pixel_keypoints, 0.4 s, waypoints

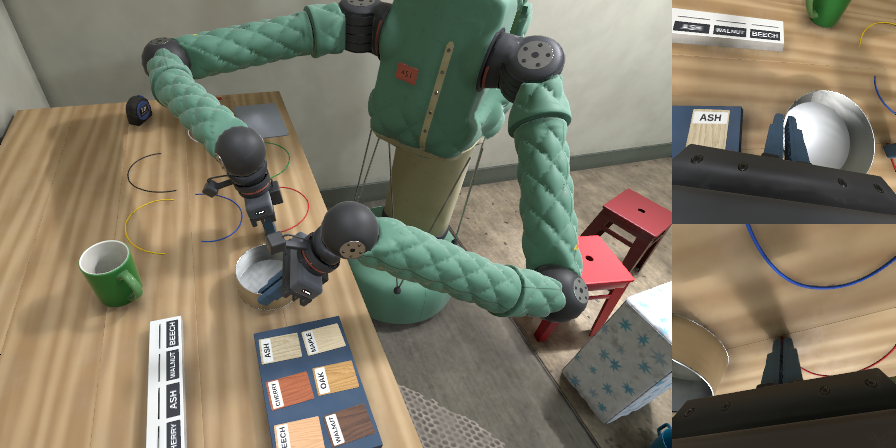R -139 12 888, 14 68 72, -24 -68 69, 2. L -122 125 730, -69 55 47, -7 -69 72, 5. Camera 1445, 6 -72 -69

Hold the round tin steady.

R403346373428438365424429375 L475553501430599498430612504
